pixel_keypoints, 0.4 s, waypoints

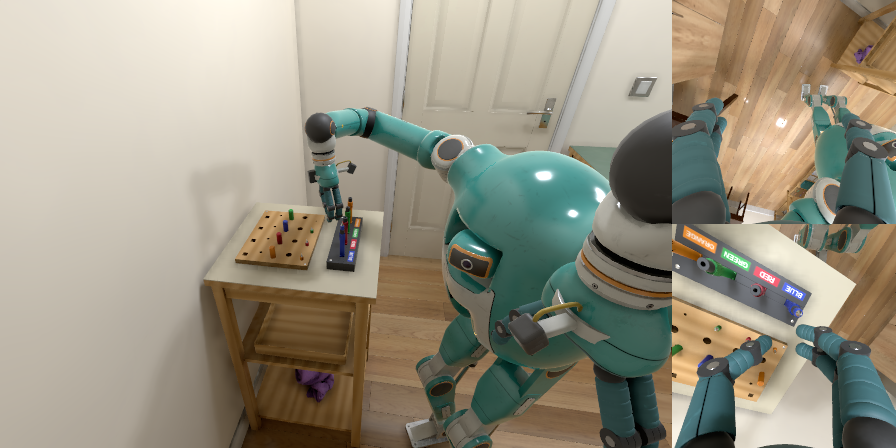R -15 -31 961, 10 86 49, 35 43 -83, 26, tips 0 -22 145, 12 21 146, -12 21 146. L 206 163 333, 1 83 56, -26 -54 80, 126, tips 0 75 145, 12 -74 147, -12 -74 147. Base. Camera 1525, -1 -83 -55

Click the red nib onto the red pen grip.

R465437568468488566473499562t500500500i500501500m500501501 L765622501 B500500500
